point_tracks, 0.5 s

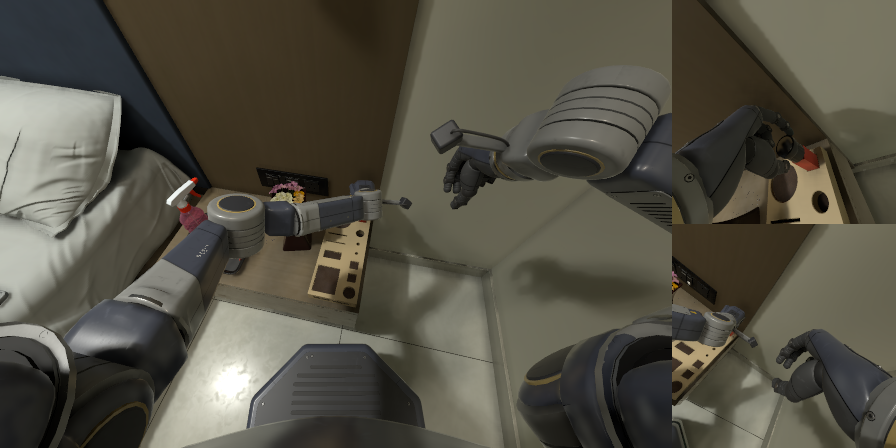R 214 -53 439, 0 58 81, 14 -81 58, 23, tips 15 28 124, 24 66 125, 7 66 125, -10 40 66, -22 40 59. L 98 -68 823, 0 40 92, -4 92 -40, 18, tips 2 -25 124, 29 -70 126, 6 -45 70, -10 -42 62, -21 -41 56. Base. Head 0 54. Camera 757, 0 -58 -82
0: (487.7, 135.0, 0.341)
1: (455.6, 202.4, 0.426)
2: (452.3, 185.0, 0.451)
3: (0.015, 0.028, 0.124)
4: (0.024, 0.066, 0.125)
5: (0.007, 0.066, 0.125)
6: (-0.010, 0.040, 0.066)
7: (-0.022, 0.040, 0.059)
10: (368.5, 183.3, 0.713)
11: (364.1, 207.7, 0.816)
12: (364.0, 197.8, 0.831)
13: (0.002, -0.025, 0.124)
14: (0.029, -0.070, 0.126)
15: (0.006, -0.045, 0.070)
16: (-0.010, -0.042, 0.062)
17: (-0.021, -0.041, 0.056)
base: (0.000, 0.000, 0.000)
head: (-0.001, 0.950)

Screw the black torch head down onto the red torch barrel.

10: (368.5, 183.3, 0.713)
11: (364.1, 205.8, 0.819)
12: (364.0, 199.7, 0.828)
13: (0.018, -0.043, 0.119)
14: (0.018, -0.051, 0.121)
15: (0.006, -0.045, 0.069)
16: (-0.010, -0.042, 0.061)
